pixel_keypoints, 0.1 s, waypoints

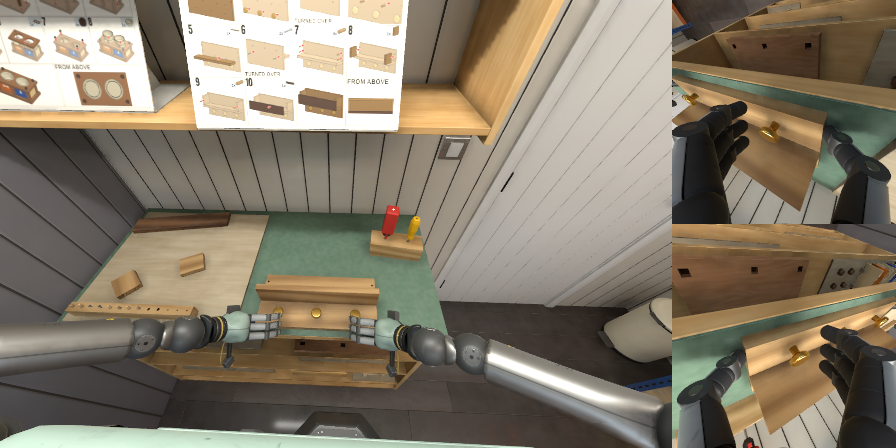R 93 305 730, -48 17 86, -88 -14 -46, 85, tips 0 -53 145, 23 49 146, 0 50 147, -23 50 147. L -215 295 739, 52 21 83, -85 8 52, 86, tips 0 54 145, 23 -50 147, 0 -50 147, -23 -49 146. Base. Head 2 47. Camera 1643, 0 -68 -73

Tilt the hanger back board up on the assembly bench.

R549662502536649498509652503t500502500i500500500m500499500r500500500 L402653498425642495447648501t500496500i500500500m500500500r500500500 B500500500 E499500
